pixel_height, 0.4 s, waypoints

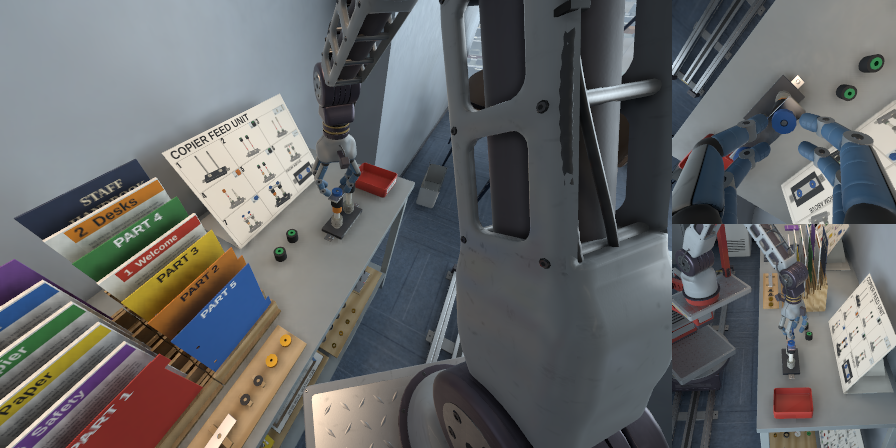R -1 421 529, -1 100 1, -97 0 -26, 34, tips 19 -25 146, 18 25 146, -18 24 146, -18 -24 146. Head -9 47. Camera 574, 0 73 68, 100 0 0

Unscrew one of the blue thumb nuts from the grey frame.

R340185153500601501501t500500500i500500500m500500500r500500500 E499500
